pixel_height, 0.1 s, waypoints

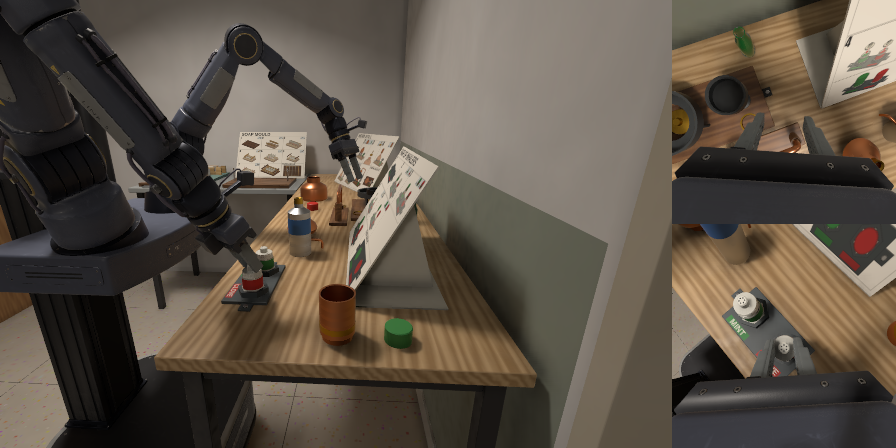R -168 266 586, 33 86 38, 76 0 -66, 25. L 61 178 1067, 36 91 -20, -48 0 -88, 53. Base. Camera 337, 0 30 95, 100 0 0

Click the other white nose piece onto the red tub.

R250262070499501501506 L354176159 B500499500
